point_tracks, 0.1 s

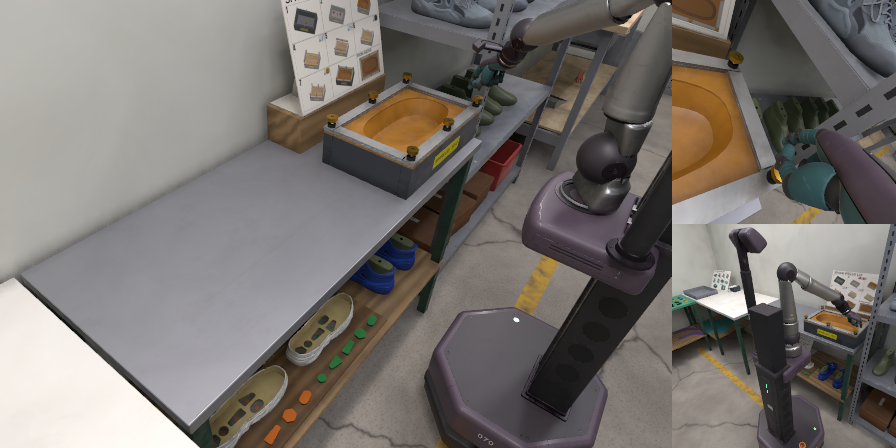R 419 -369 1317, -7 76 64, -8 -65 76, 0, tips 33 78 95, 29 110 122, 5 40 64, -10 38 58, -22 38 54. Base. Camera 1509, 7 -77 -64
0: (493.1, 52.9, 1.240)
1: (481.9, 96.1, 1.309)
2: (479.7, 93.1, 1.325)
3: (0.033, 0.078, 0.095)
4: (0.029, 0.110, 0.122)
5: (0.005, 0.040, 0.064)
6: (-0.010, 0.038, 0.058)
7: (-0.022, 0.038, 0.054)
base: (0.000, 0.000, 0.000)

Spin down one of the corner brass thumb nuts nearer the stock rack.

0: (493.8, 52.4, 1.232)
1: (482.4, 96.0, 1.301)
2: (480.7, 93.0, 1.316)
6: (-0.010, 0.038, 0.059)
